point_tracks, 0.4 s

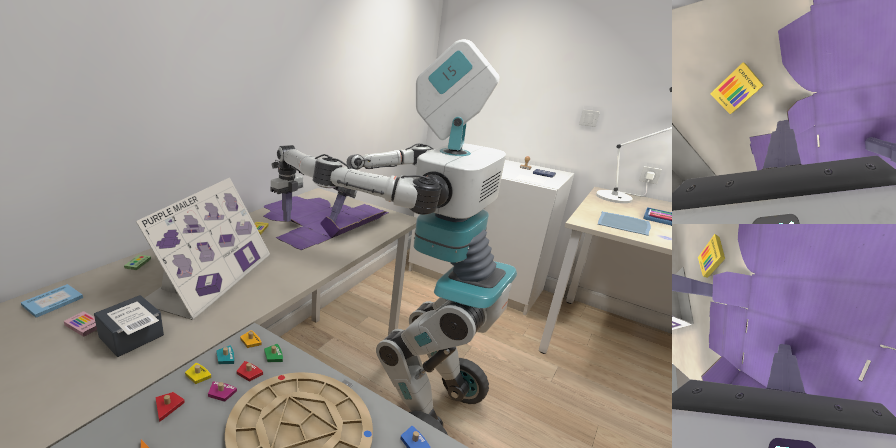R -15 -19 1828, -37 93 -2, 52 22 83, 0. L -194 -25 1737, -5 92 40, 67 -26 69, 0. Base. Camera 734, 4 -91 -40
0: (342.1, 191.7, 1.830)
1: (330.2, 217.9, 1.820)
2: (332.7, 219.0, 1.837)
10: (286.1, 188.0, 1.689)
11: (287.9, 216.1, 1.744)
12: (284.1, 217.4, 1.730)
base: (0.000, 0.000, 0.000)

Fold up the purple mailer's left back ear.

0: (342.2, 194.5, 1.834)
1: (331.0, 220.9, 1.824)
2: (333.5, 221.9, 1.841)
10: (296.7, 180.0, 1.720)
11: (298.4, 207.8, 1.775)
12: (294.8, 209.0, 1.762)
